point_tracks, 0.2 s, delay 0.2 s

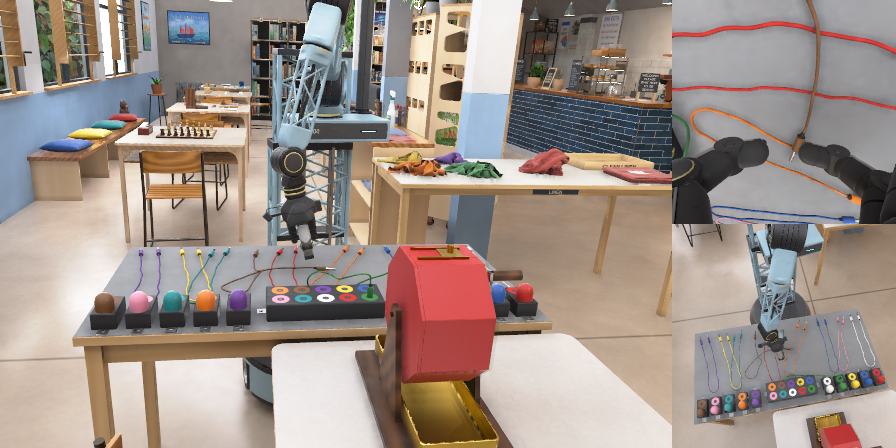R -80 87 1526, 18 94 29, -14 -27 95, 29, tips 0 -27 158, 30 124 157, 0 25 160, -30 123 158. Base. Camera 614, 4 -95 -31
0: (298.9, 214.1, 1.491)
1: (308.0, 255.9, 1.503)
2: (306.5, 250.4, 1.549)
3: (0.000, -0.027, 0.158)
4: (0.030, 0.124, 0.157)
5: (0.000, 0.025, 0.160)
6: (-0.030, 0.123, 0.158)
base: (0.000, 0.000, 0.000)

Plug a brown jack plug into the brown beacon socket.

0: (312.0, 217.3, 1.521)
1: (316.7, 258.8, 1.534)
2: (318.7, 252.7, 1.580)
3: (0.000, -0.028, 0.159)
4: (0.030, 0.125, 0.157)
6: (-0.030, 0.126, 0.156)
